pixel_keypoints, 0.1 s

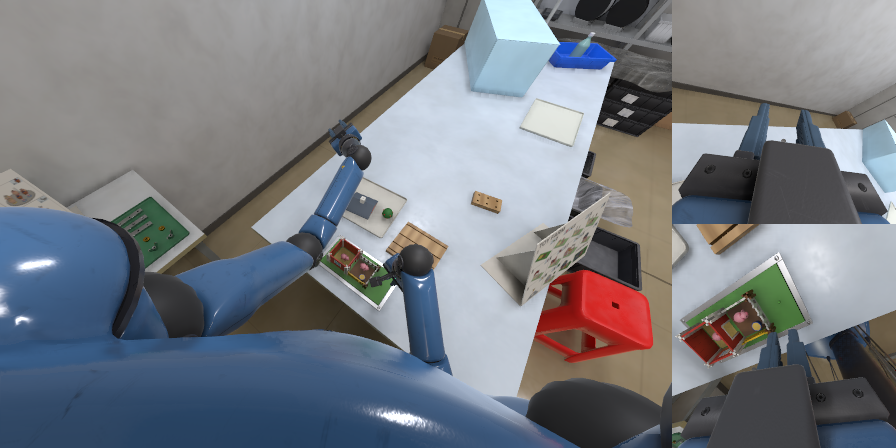R 183 179 727, -1 42 91, 55 76 -35, 12. L 4 -347 814, -29 -68 67, 79 -57 -24, 36. Base. Camera 893, 0 -53 -85

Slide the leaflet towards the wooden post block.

R565568501 L511378501 B499527440
